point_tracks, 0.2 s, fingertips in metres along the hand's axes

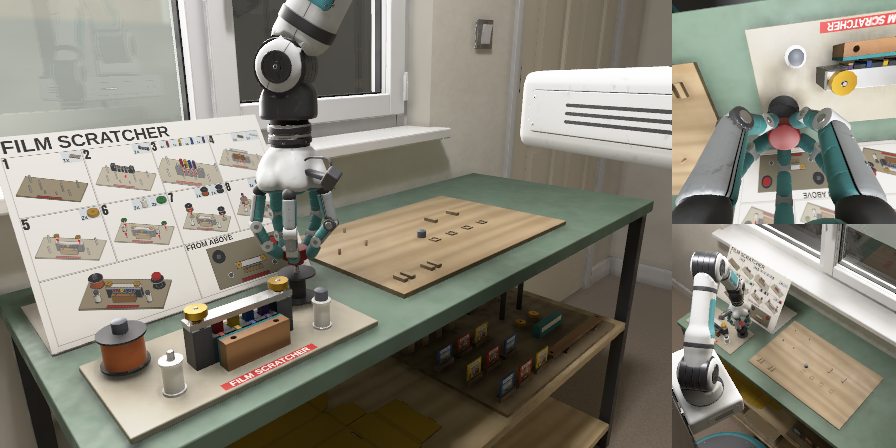R -59 34 734, 2 96 29, -95 -7 31, 32, tips 0 -24 146, 23 -7 147, 15 20 146, -14 20 147, -23 -7 146. Base. Camera 1103, -2 -96 -29
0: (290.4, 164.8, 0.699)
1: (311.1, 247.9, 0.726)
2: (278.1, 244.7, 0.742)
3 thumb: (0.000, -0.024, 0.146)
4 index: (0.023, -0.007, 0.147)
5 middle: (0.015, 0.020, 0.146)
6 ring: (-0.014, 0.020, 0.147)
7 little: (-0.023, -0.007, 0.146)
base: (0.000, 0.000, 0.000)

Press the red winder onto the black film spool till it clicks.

0: (290.7, 164.8, 0.699)
1: (306.4, 247.4, 0.729)
2: (282.9, 245.1, 0.740)
3 thumb: (0.000, -0.007, 0.138)
4 index: (0.000, 0.000, 0.133)
5 middle: (0.001, 0.002, 0.134)
6 ring: (0.000, -0.001, 0.133)
7 little: (0.000, 0.000, 0.134)
